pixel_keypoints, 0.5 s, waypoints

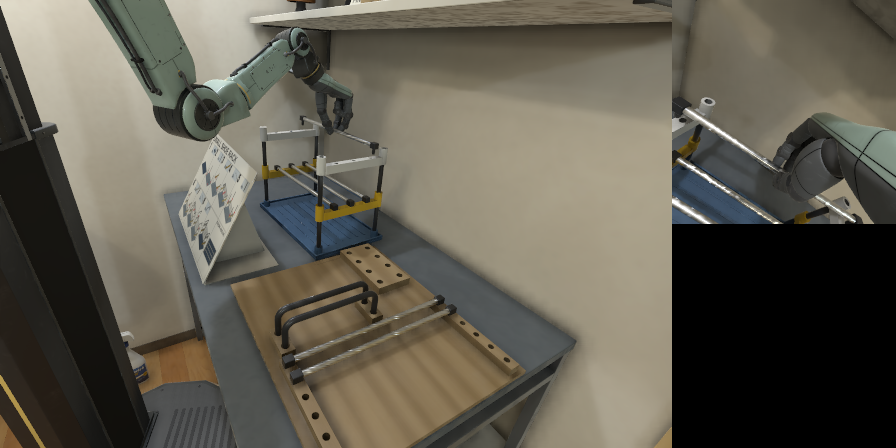R -6 -292 1019, 5 86 52, 83 -32 45, 7, tips 19 43 148, 31 68 150, 8 70 150, -13 51 67. Base. Camera 524, 5 -88 -46

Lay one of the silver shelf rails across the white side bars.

R493295505495358506500357501t502516495i498492497m500493497r500500500 B500500500
